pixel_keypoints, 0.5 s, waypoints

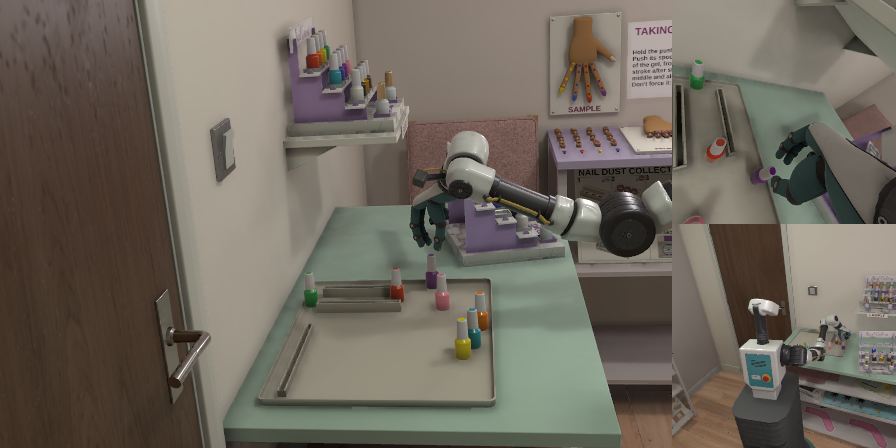R 192 36 1726, 8 95 32, -55 -22 81, 23, tips 15 28 124, 24 66 125, 6 66 125, -10 40 66, -21 39 59. Base. Camera 691, -8 -95 -31

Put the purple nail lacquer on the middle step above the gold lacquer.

R590451503599539504587533501t500505500i499495500m500496500r500500499l500500500 B500500500
